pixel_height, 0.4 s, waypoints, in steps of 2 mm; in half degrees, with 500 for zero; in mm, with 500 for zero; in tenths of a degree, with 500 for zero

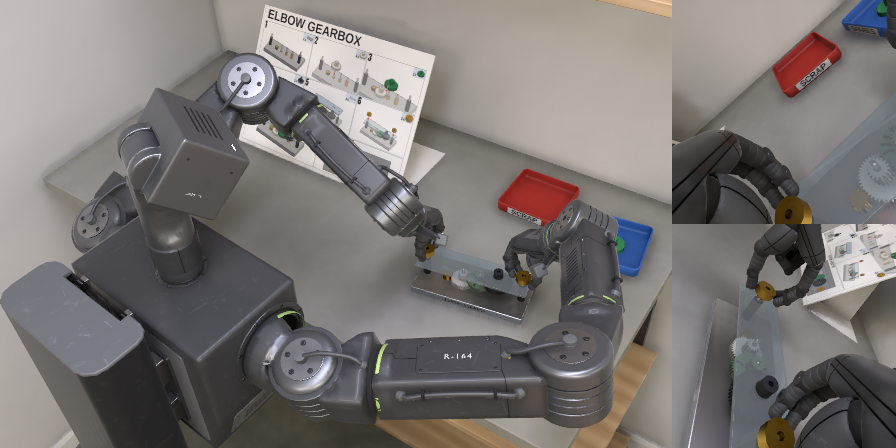R 232 988 888, 1 100 -2, -52 2 86, 26, tips 13 20 105, 21 60 105, 6 59 105, -8 34 48, -18 34 43. L 76 986 966, -1 100 0, -48 0 -88, 26, tips 12 -20 104, 20 -59 105, 5 -58 105, -8 -34 48, -18 -34 44. Base. Camera 1909, -6 69 73, 100 8 0

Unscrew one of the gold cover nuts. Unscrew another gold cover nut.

R523276461501605500502t500499500i499500500m500500500r500500506l501499505 L426248461499605500502t500501500i500499500m500499500r500500505l500501504 B500500500
